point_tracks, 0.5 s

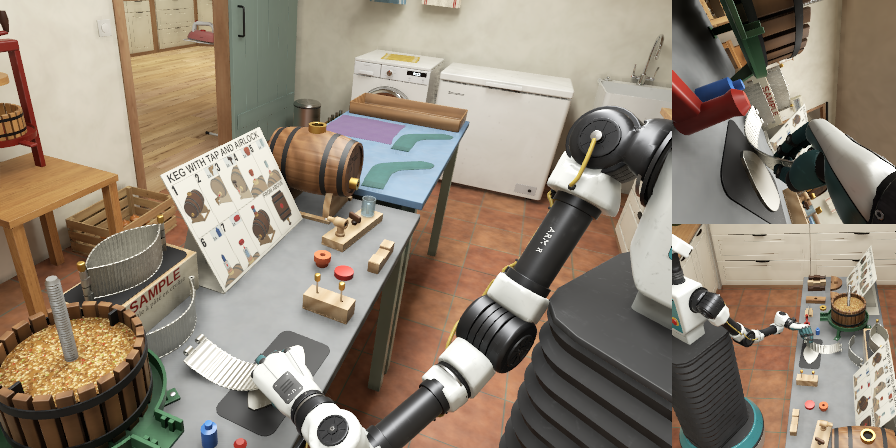R -115 266 823, -20 18 96, -67 -74 0, 0, tips 15 38 124, 24 53 125, 6 52 125, -10 41 65, -21 39 59. Base. Camera 683, 8 -88 -48
0: (274.5, 386.3, 0.708)
1: (273.2, 379.8, 0.823)
2: (265.4, 371.3, 0.823)
3: (0.015, 0.038, 0.124)
4: (0.024, 0.053, 0.125)
5: (0.006, 0.052, 0.125)
6: (-0.010, 0.041, 0.065)
7: (-0.021, 0.039, 0.059)
base: (0.000, 0.000, 0.000)

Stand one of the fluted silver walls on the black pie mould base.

0: (277.4, 378.9, 0.711)
1: (273.9, 377.8, 0.824)
2: (266.4, 369.0, 0.825)
3: (0.017, 0.054, 0.118)
4: (0.022, 0.045, 0.122)
5: (0.006, 0.044, 0.121)
6: (-0.010, 0.040, 0.059)
7: (-0.021, 0.040, 0.055)
